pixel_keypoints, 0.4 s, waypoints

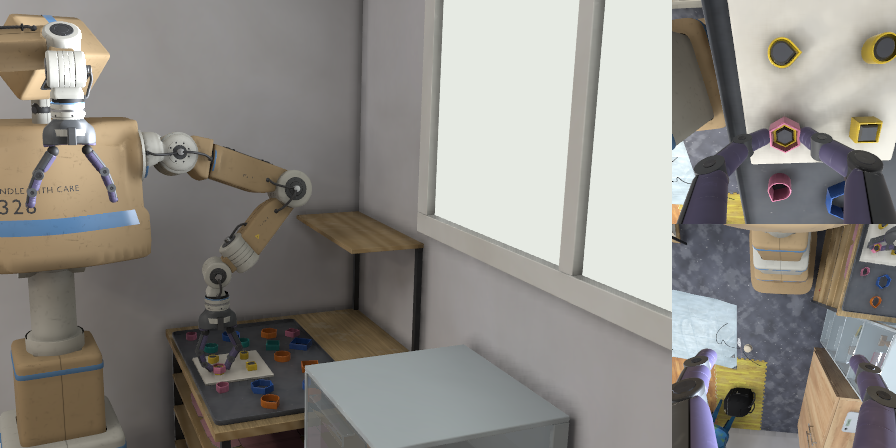R -491 -49 1449, -2 98 21, 90 -8 43, 126, tips 0 -74 146, 0 74 147. L -288 345 1902, -1 98 21, 93 -6 35, 25, tips 0 22 146, 0 -19 146. Base. Camera 781, 1 -98 -21

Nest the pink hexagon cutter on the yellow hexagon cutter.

R234363500196463500278456500 L382642500388710499376712501t500497499i500504499 B500500500
